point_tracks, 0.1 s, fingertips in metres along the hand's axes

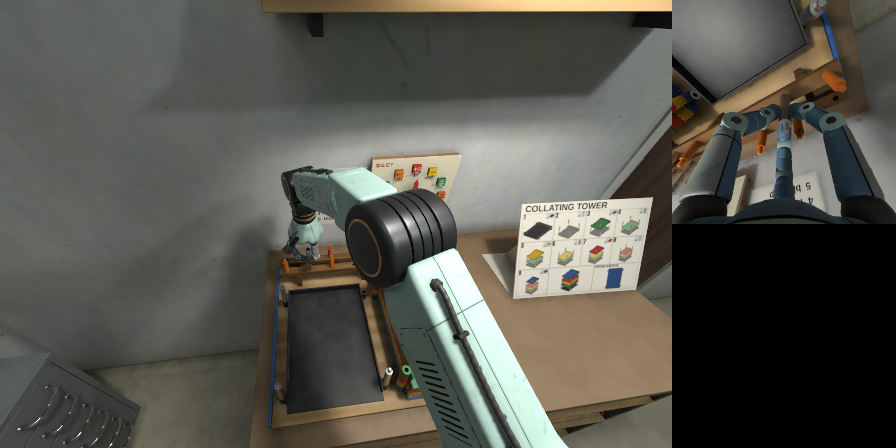R -82 96 764, 0 76 65, -60 -52 60, 12, tips 0 -12 147, 12 7 148, -13 8 147. Base. Head -8 40. Camera 710, 0 -76 -65
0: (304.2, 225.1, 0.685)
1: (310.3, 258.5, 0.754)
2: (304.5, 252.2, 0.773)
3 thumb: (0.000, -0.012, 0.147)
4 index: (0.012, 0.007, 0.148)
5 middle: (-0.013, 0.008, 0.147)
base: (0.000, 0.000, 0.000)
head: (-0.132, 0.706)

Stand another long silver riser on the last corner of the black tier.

0: (304.0, 223.5, 0.682)
1: (309.0, 256.1, 0.754)
2: (305.4, 252.1, 0.766)
3 thumb: (0.000, 0.005, 0.136)
4 index: (-0.011, -0.006, 0.130)
5 middle: (0.009, -0.005, 0.131)
